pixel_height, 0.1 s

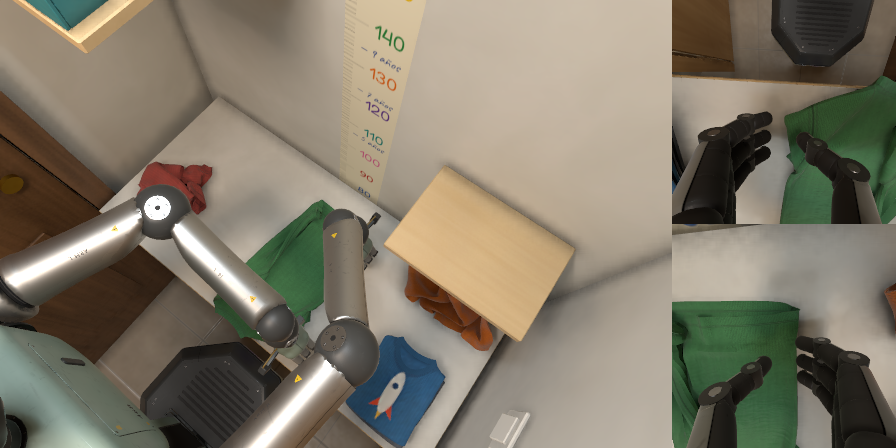R 58 1113 341, 8 99 12, 79 1 -62, 27, tips 0 -23 145, 23 22 147, 0 22 147, -23 22 147. L -99 1112 103, 3 100 -3, -78 4 63, 28, tips 0 24 145, 23 -22 147, 0 -22 147, -23 -22 147. Base. Camera 1176, 1 94 35, 100 -1 0

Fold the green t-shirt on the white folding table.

R353251063500500500501t500500500i500500500m500500500r500500500 L292341064500500500501t500499500i500500500m500500500r500499500 B500500500
